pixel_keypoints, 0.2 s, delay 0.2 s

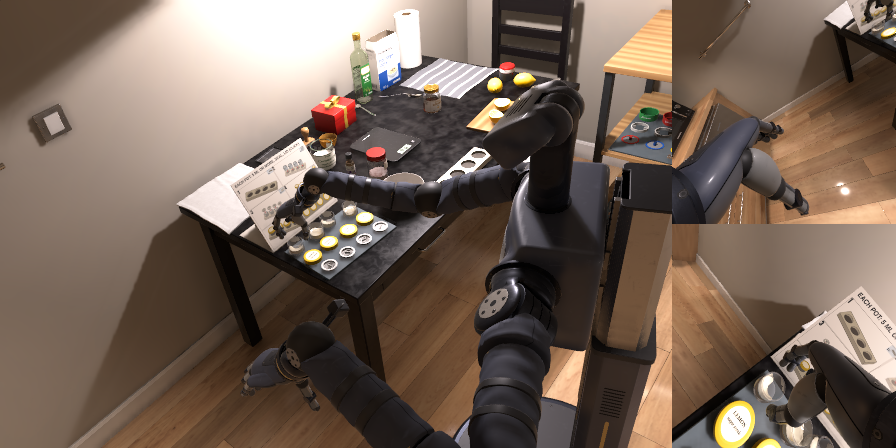R -124 33 1712, 15 77 62, -93 -11 36, 60, tips 15 10 124, 24 85 126, 6 84 125, -10 40 66, -21 39 60. L -87 297 1026, 15 78 61, 84 23 -49, 96, tips 15 12 123, 21 -106 124, 4 -106 125, -13 -107 122, -28 -104 102. Base. Camera 1875, -15 -78 -61

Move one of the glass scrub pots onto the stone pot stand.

R450474507468524507447520505t500500500i500500500m500500500r500500500l500500500 L435684500 B500500500
